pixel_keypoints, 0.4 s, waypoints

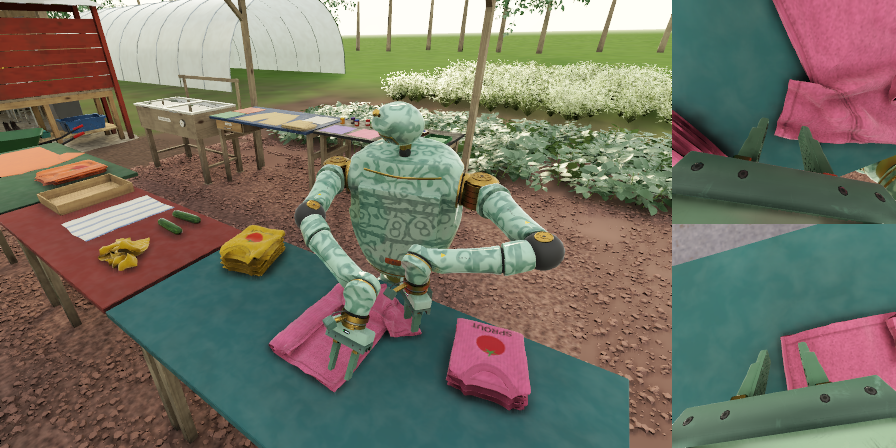R 11 362 873, -25 96 11, -81 -27 52, 40. L 217 280 1011, 0 88 48, -21 -47 86, 43. Base. Camera 786, -2 -88 -48

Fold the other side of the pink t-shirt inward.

R516663518 L576610516567646515576670516 B500500500
